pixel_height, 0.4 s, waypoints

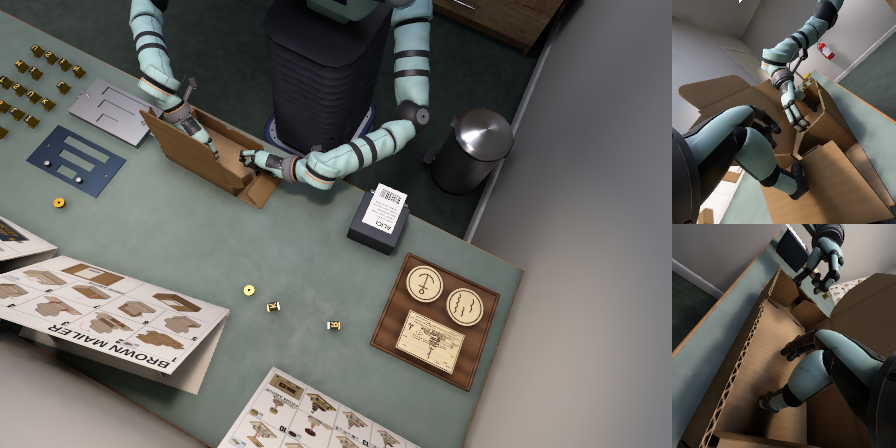R -265 1007 575, 0 100 -1, 68 -1 -74, 63, tips 12 2 104, 18 77 105, 4 78 105. L -128 961 500, -48 87 12, 84 50 -21, 34, tips 15 -7 91, 13 -69 92, 5 -37 62. Base. Camera 1022, 8 93 35, 100 -8 0

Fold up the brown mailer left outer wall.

R206151000501500500485t502509501i500500500m499503501 L273177034494502477499t498500500i499500500m501500500 B500500500
